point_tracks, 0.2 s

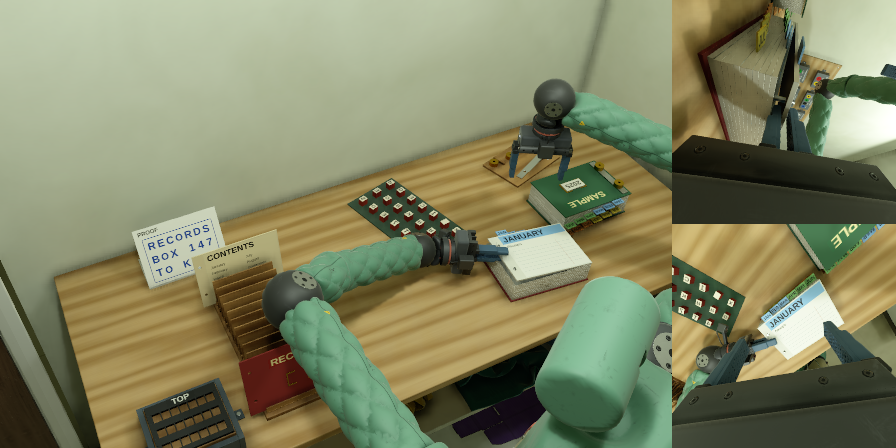R 474 -121 1739, 0 72 70, 100 6 -7, 102. L 408 74 1801, 100 4 3, 5 -73 -68, 9. Base. Camera 1388, -1 -72 -70
0: (545.4, 130.9, 1.656)
1: (509.2, 170.3, 1.743)
2: (561.6, 173.3, 1.735)
10: (452.8, 251.0, 1.798)
11: (502.7, 248.8, 1.791)
12: (500.3, 257.3, 1.811)
base: (0.000, 0.000, 0.000)

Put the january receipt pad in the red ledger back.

0: (545.3, 130.9, 1.656)
1: (509.1, 170.3, 1.744)
2: (561.5, 173.2, 1.736)
10: (452.8, 251.0, 1.798)
11: (503.2, 247.4, 1.788)
12: (499.9, 258.8, 1.815)
